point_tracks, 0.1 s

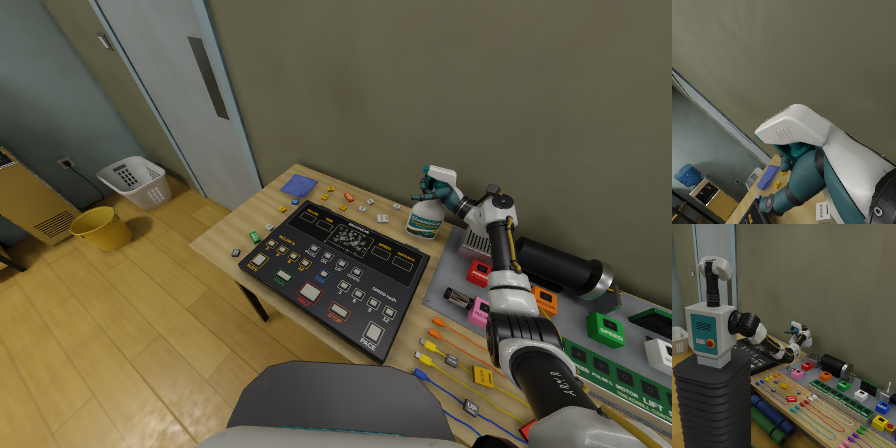R 246 -124 706, -97 -13 21, 23 -81 54, 24, tips 16 -10 123, 19 33 98, 5 24 76, -9 25 70, -18 28 76. Base. Camera 650, 0 -67 -75
0: (456.7, 186.6, 0.681)
1: (414.5, 187.9, 0.694)
2: (415.0, 177.9, 0.718)
3: (0.016, -0.010, 0.123)
4: (0.019, 0.033, 0.098)
5: (0.005, 0.024, 0.076)
6: (-0.009, 0.025, 0.070)
7: (-0.018, 0.028, 0.076)
base: (0.000, 0.000, 0.000)

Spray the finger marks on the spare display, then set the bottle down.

0: (456.4, 188.1, 0.684)
1: (414.4, 188.8, 0.697)
2: (414.9, 179.3, 0.720)
3: (0.015, -0.008, 0.123)
4: (0.019, 0.032, 0.096)
5: (0.005, 0.023, 0.074)
6: (-0.009, 0.025, 0.064)
7: (-0.015, 0.027, 0.072)
